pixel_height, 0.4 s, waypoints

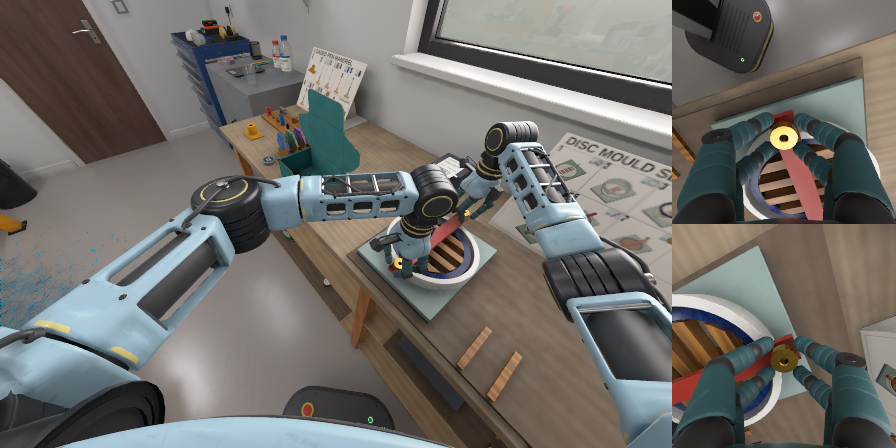R 362 460 439, 0 100 0, 96 0 26, 20, tips 18 -18 131, 19 18 131, -19 18 131, -19 -18 131. L 150 460 273, 0 100 0, -34 0 94, 20, tips 18 18 131, 19 -18 131, -19 -18 131, -19 18 131. Base. Camera 557, 0 76 65, 100 0 0

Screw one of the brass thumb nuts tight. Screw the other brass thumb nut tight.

R463211098500370500499i500501500m500500500r500500500 L399262098500371500501t500501500i500500500m500500500r500500500 B500500500
